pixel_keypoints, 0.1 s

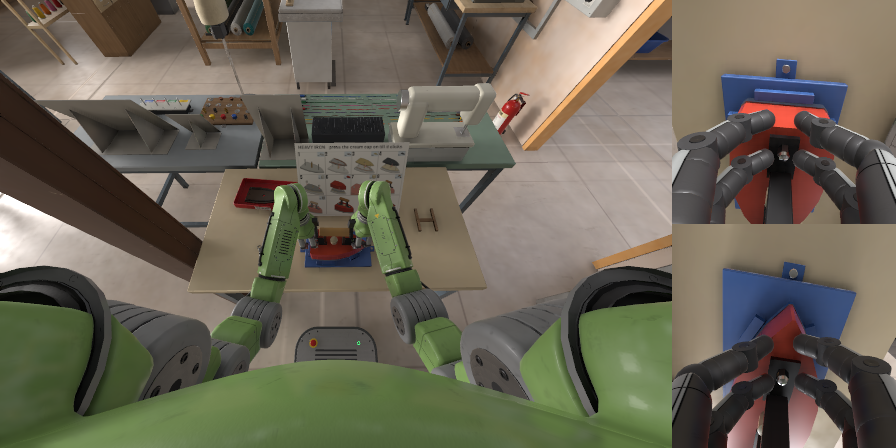R 78 55 818, -11 52 85, 21 84 -49, 15, tips 18 -15 147, 18 15 147, -18 16 147, -18 -17 147. L -91 56 816, 12 49 87, -6 -87 50, 14, tips 18 15 147, 18 -15 147, -18 -16 146, -18 16 146. Base. Head 0 60. Camera 827, 0 -50 -87

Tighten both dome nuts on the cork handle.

R526491508518515500521522509t500500500m500500500r500500500 L468504490472517497478532495t500500500i500500500m500501500r500500500 B500500500 E500499
